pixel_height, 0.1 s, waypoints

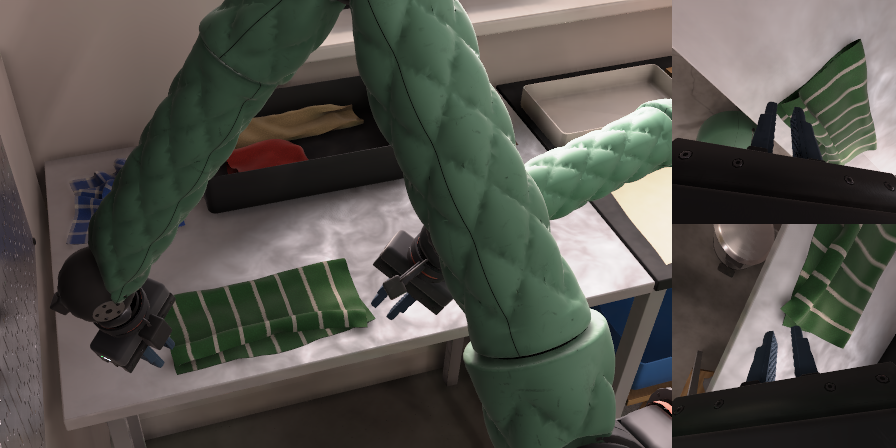R 74 896 850, -40 89 21, -78 -45 42, 18. L -240 894 762, 17 93 31, 44 -36 82, 18. Camera 943, 0 66 75, 100 0 0

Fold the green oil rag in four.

R409270090490499481500 L171325088485500508500
